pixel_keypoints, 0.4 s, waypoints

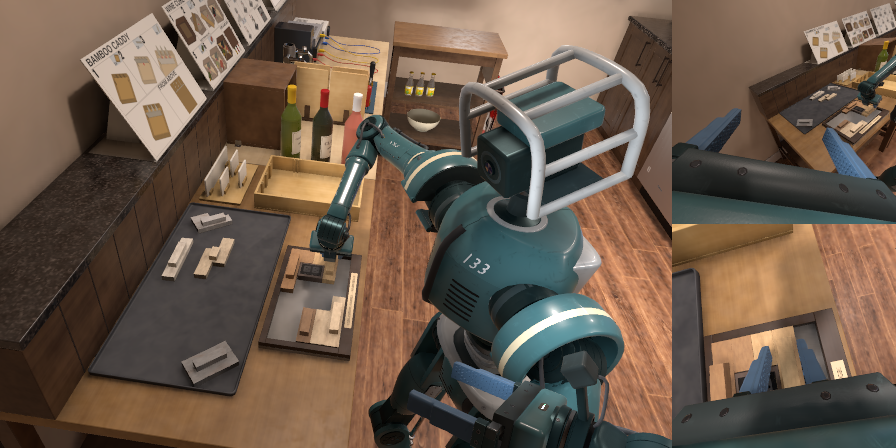R -11 84 1387, 0 33 94, 99 13 -5, 35. L 123 187 568, -80 -22 56, 58 -3 81, 110. Base. Camera 982, 8 -79 -61

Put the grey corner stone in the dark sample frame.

R487508473471527470490525480 L713812500 B500500500
